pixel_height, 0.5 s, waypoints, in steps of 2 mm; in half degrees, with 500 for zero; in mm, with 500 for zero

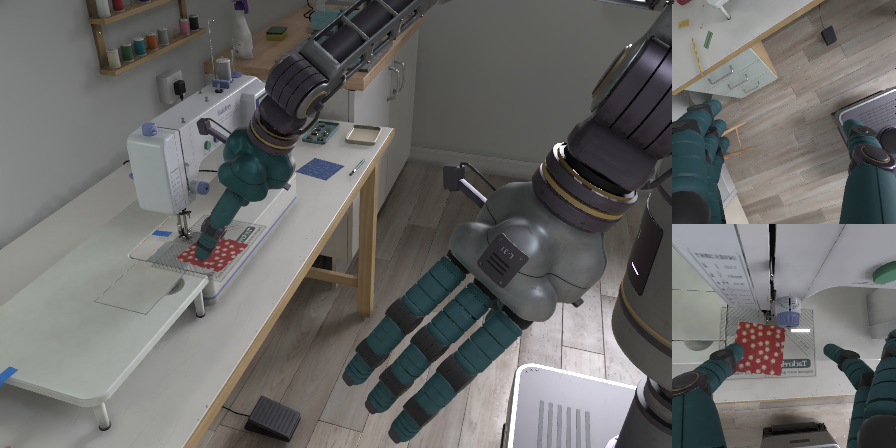R -214 600 963, -44 86 26, 33 -11 94, 140, tips 0 -86 232, 37 164 207, 0 83 235, -37 164 206. L 129 485 493, -36 92 13, 70 18 70, 202, tips 0 120 232, 37 -117 235, 0 -116 235, -37 -117 234. Camera 1472, 0 53 85, 100 0 0

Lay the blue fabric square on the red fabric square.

R295181465496509503502t500499500i500500500m500501500r500500501 L449350494500500500500i500500500m500500500r500500500
